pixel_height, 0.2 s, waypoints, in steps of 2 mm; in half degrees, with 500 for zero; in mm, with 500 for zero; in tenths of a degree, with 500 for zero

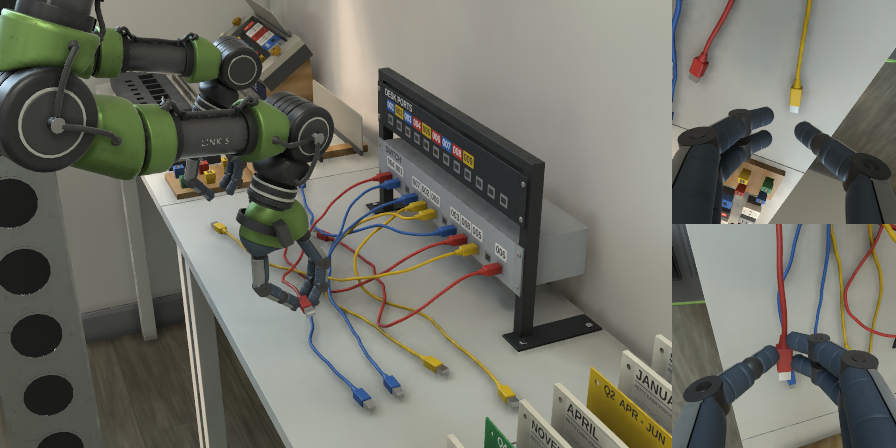R -65 620 1068, 26 96 8, 87 -27 41, 7, tips 0 -13 145, 12 10 146, -12 12 147. L -226 641 1485, 4 97 25, -82 17 -55, 18, tips 0 18 145, 12 -17 146, -12 -17 146. Base. Camera 1527, -1 43 90, 100 3 0

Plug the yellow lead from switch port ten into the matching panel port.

R294265471508481491493t500518492i500486494m500485494 L217187443500500500501t500501500i500500500m500499500
